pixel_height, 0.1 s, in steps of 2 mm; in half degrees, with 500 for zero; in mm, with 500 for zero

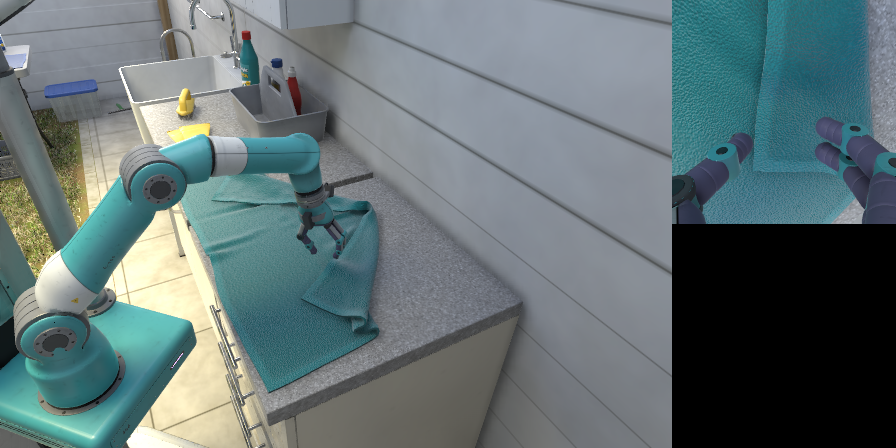R -24 620 765, 19 98 -3, 92 -19 -33, 40, tips 0 -28 122, 10 27 123, -10 27 123. Camera 1578, 0 58 81, 100 0 0

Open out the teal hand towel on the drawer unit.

R314265474498515505499t500500500i500500500m500500500
